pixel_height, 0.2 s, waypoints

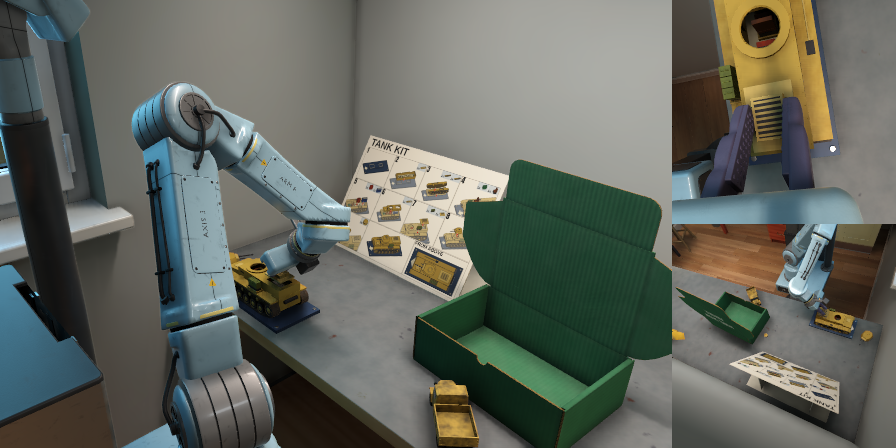R -99 560 1026, -45 74 50, 73 -1 68, 23. Camera 663, 1 41 91, 100 -1 0

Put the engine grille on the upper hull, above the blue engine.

R283268099499499501497
